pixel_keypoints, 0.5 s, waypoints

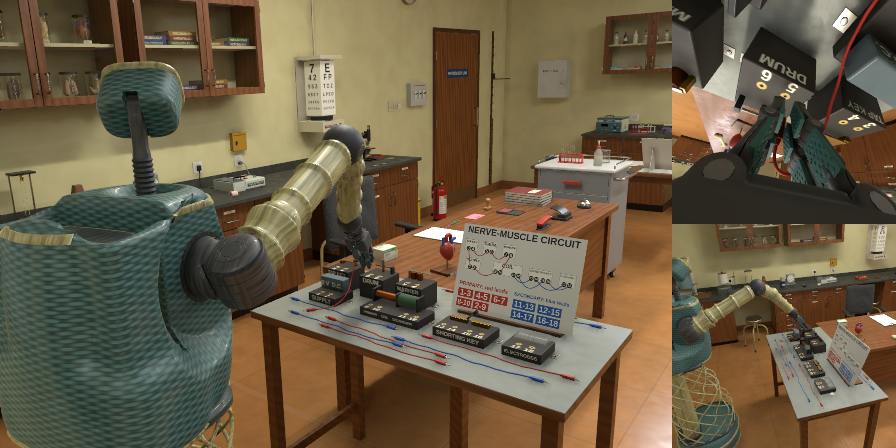R 116 136 2205, 31 65 70, -88 -8 47, 10. Base. Camera 817, -4 -97 -24

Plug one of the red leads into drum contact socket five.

R522535505534563505528563503 B500500500
